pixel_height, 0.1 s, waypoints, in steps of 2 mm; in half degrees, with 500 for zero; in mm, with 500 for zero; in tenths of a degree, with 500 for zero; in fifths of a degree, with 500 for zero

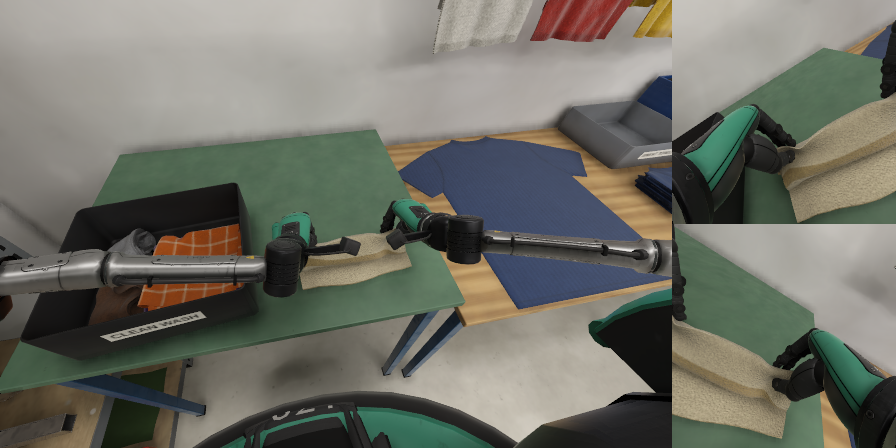R 125 490 385, -22 95 21, -18 -25 95, 10, tips 14 27 125, 25 52 126, 6 53 127, -10 43 56, -22 41 51. L -56 488 351, 12 95 28, 19 26 -95, 2, tips 15 -33 125, 25 -48 125, 5 -52 126, -11 -42 56, -22 -42 51. Base. Head -11 49. Camera 1411, 0 77 64, 100 -1 0

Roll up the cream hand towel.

R389232462520500503490t503522494i496489496m499488494r500500500l501499501 L309244464520500505498t501480494i497508497m500510494r500500500l501500500 B500500500 E500498
